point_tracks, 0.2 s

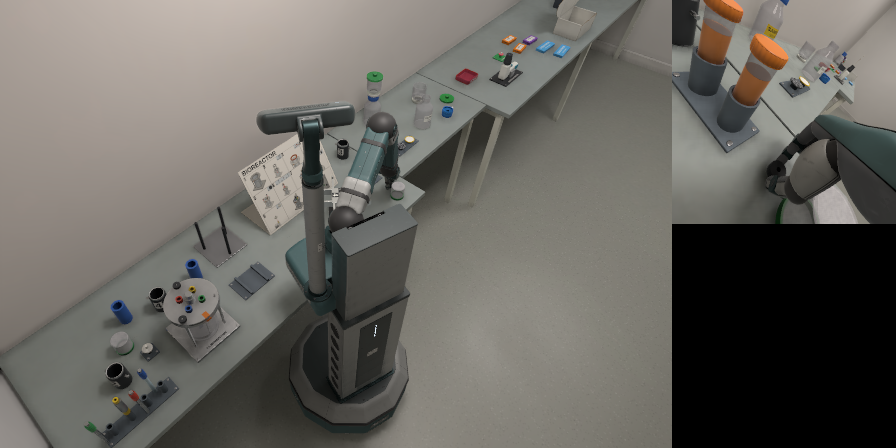R 243 -179 2110, -6 62 78, 48 -66 57, 9, tips 15 29 124, 16 62 125, 7 44 67. Base. Camera 1502, 0 -65 -76
0: (392.8, 164.6, 2.017)
1: (387.2, 185.6, 2.102)
2: (389.9, 181.8, 2.118)
3: (0.015, 0.029, 0.124)
4: (0.016, 0.062, 0.125)
5: (0.007, 0.044, 0.067)
base: (0.000, 0.000, 0.000)

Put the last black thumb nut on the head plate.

0: (392.9, 163.6, 2.012)
1: (387.8, 184.1, 2.100)
2: (389.6, 181.4, 2.111)
3: (0.016, 0.044, 0.119)
4: (0.018, 0.048, 0.120)
5: (0.006, 0.044, 0.066)
